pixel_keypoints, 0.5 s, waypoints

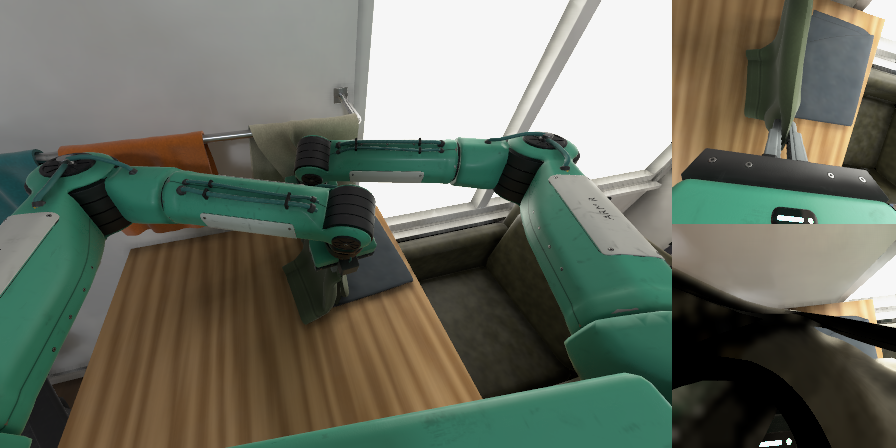R -72 -61 693, -15 28 95, 95 -23 22, 11. L 4 87 553, -7 46 89, 95 -24 20, 8. Base. Head -9 46. Camera 1445, 0 -69 -72

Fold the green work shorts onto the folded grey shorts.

R483437527475467522482464521 L514525532512557523504561526 B500500500 E500500
